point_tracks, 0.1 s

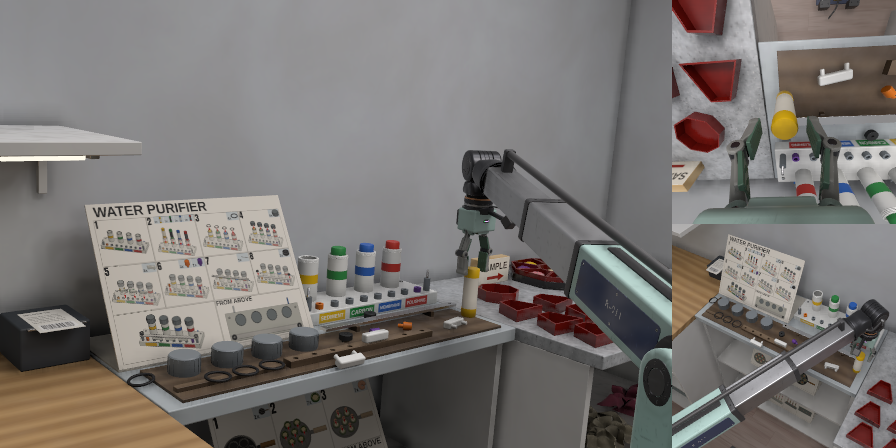R 306 97 1745, -6 98 17, -77 7 -63, 58. Base. Camera 495, 6 -98 -17
0: (476.4, 213.7, 1.724)
1: (483.0, 264.7, 1.769)
2: (460.1, 268.4, 1.720)
base: (0.000, 0.000, 0.000)

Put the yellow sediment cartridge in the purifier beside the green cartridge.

0: (476.7, 213.7, 1.724)
1: (477.2, 265.7, 1.756)
2: (466.0, 267.3, 1.733)
